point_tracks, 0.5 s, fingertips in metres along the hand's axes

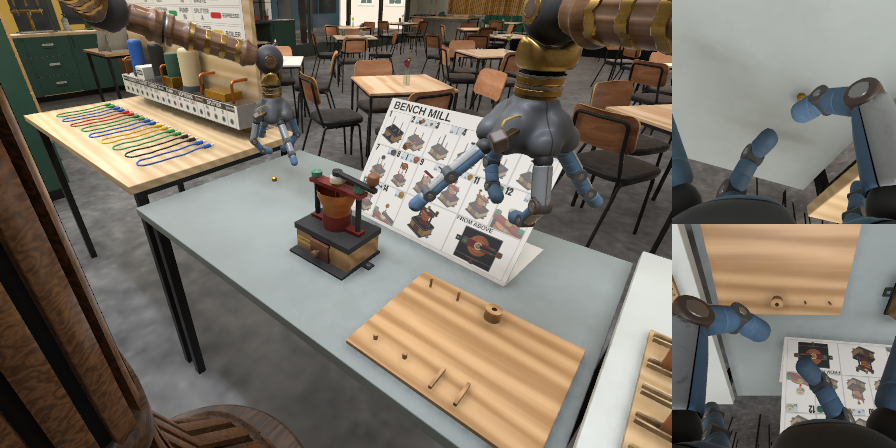R 271 -21 601, 0 85 52, -5 -52 85, 45, tips 0 -32 163, 146 0 158, 0 32 163, -143 0 160. L -196 -238 1240, 0 85 52, -87 25 -42, 28, tips 0 24 163, 146 0 157, 0 -24 163, -146 0 157. Base. Camera 1343, 0 -85 -52
0: (523.6, 137.4, 0.538)
1: (513.1, 220.6, 0.573)
2: (495.3, 200.6, 0.628)
3 thumb: (0.000, -0.032, 0.163)
4 index: (0.146, 0.000, 0.158)
5 middle: (0.000, 0.032, 0.163)
6 ring: (-0.143, 0.000, 0.160)
10: (272.9, 114.8, 1.178)
11: (269.0, 152.4, 1.230)
12: (282.6, 149.9, 1.250)
13 thumb: (0.000, 0.024, 0.163)
14 index: (0.146, 0.000, 0.157)
15 middle: (0.000, -0.024, 0.163)
16 ring: (-0.146, 0.000, 0.157)
base: (0.000, 0.000, 0.000)

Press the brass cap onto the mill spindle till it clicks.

0: (523.4, 137.3, 0.538)
1: (512.9, 220.5, 0.573)
2: (495.1, 200.5, 0.629)
4 index: (0.146, 0.000, 0.157)
5 middle: (0.000, 0.033, 0.163)
6 ring: (-0.147, 0.000, 0.157)
10: (267.6, 132.8, 1.257)
11: (264.3, 167.2, 1.312)
12: (277.6, 165.1, 1.327)
